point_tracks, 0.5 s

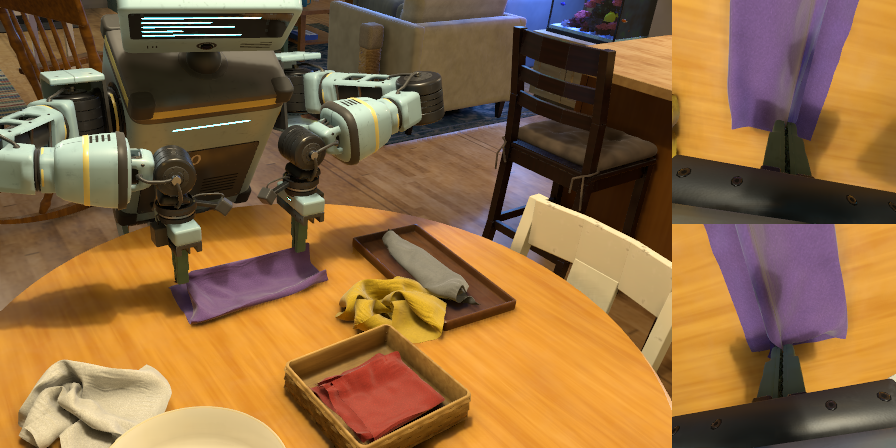R -283 94 1212, -4 89 46, 52 41 -75, 2. L -75 41 1333, -5 88 46, -52 -42 75, 2. Base. Camera 717, 5 -88 -47
0: (176.0, 216.0, 1.157)
1: (178.5, 271.7, 1.220)
2: (182.6, 277.3, 1.204)
10: (299.5, 189.4, 1.277)
11: (295.2, 241.2, 1.341)
12: (300.3, 246.0, 1.325)
base: (0.000, 0.000, 0.000)

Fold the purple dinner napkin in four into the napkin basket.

0: (173.9, 219.6, 1.173)
1: (176.3, 274.2, 1.237)
2: (180.5, 280.1, 1.220)
10: (295.9, 192.6, 1.293)
11: (291.7, 243.5, 1.357)
12: (297.0, 248.5, 1.340)
